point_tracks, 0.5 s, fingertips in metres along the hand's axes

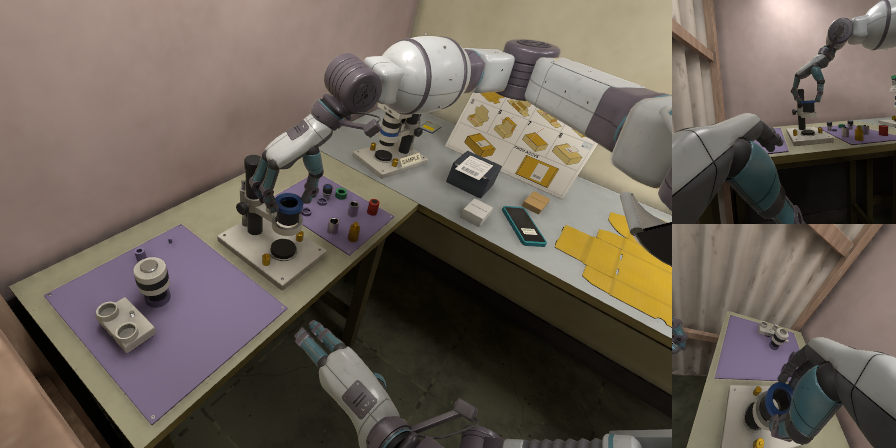R -95 -52 768, -12 76 64, -92 16 -36, 51, tips 21 22 153, 34 93 154, 9 93 154. L 9 235 660, -15 10 98, 71 70 4, 119, tips 21 14 152, 30 -130 154, 6 -130 154. Base. Camera 636, 13 -75 -65
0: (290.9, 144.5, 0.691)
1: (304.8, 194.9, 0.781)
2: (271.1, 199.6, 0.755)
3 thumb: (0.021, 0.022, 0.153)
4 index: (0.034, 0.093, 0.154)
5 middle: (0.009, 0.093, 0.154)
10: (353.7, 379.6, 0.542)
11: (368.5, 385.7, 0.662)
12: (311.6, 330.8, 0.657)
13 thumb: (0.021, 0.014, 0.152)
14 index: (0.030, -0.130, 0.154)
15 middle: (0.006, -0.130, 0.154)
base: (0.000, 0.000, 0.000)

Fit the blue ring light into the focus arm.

0: (289.8, 149.0, 0.698)
1: (300.6, 199.1, 0.785)
2: (274.0, 202.9, 0.765)
3 thumb: (0.023, 0.037, 0.151)
4 index: (0.033, 0.086, 0.154)
5 middle: (0.009, 0.087, 0.153)
10: (353.7, 379.6, 0.542)
11: (368.5, 385.7, 0.662)
12: (311.5, 330.8, 0.657)
13 thumb: (0.021, 0.013, 0.152)
